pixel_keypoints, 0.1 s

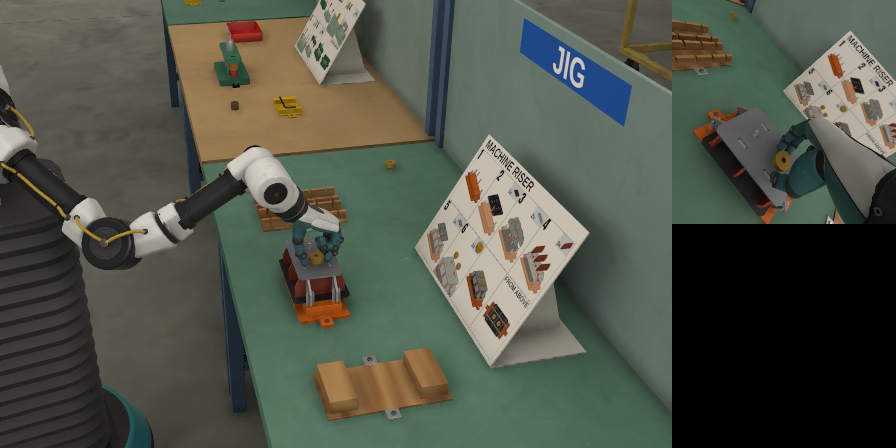R -41 64 1613, -1 87 49, 84 -26 48, 31, tips 15 24 124, 23 70 126, 6 70 125, -10 40 66, -22 40 59. Base. Camera 960, 1 -87 -50

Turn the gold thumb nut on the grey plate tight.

R478467499472554497485538502t500501500m500500501r500500501l501499501 B500500500
